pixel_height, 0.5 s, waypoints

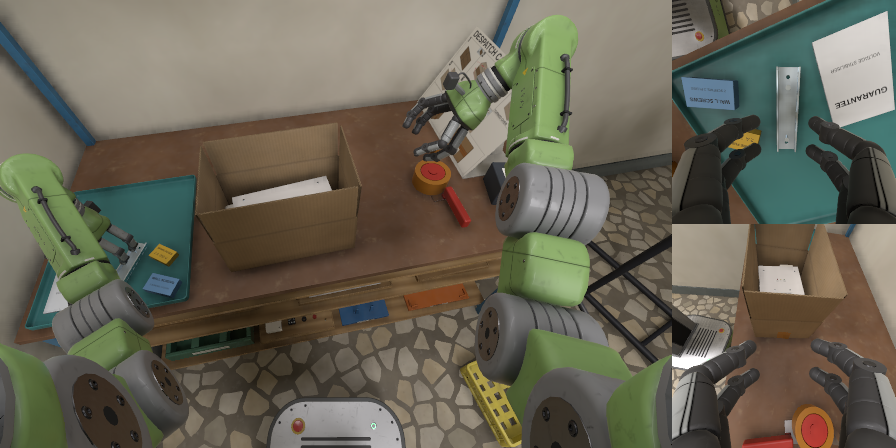R 179 447 533, -66 75 -2, -19 -14 97, 60, tips 19 -38 147, 18 38 146, -18 38 146, -18 -38 146. L -538 653 373, 0 100 0, -98 0 18, 53, tips 18 35 146, 18 -34 146, -18 -35 147, -18 35 146. Base. Head 0 55. Camera 737, 0 82 57, 100 0 0

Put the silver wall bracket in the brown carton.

R418139291t500500500i500500500m500500500r500500500 L124264020501499500501t500501500i500499500m500499500r500501500 B500500500
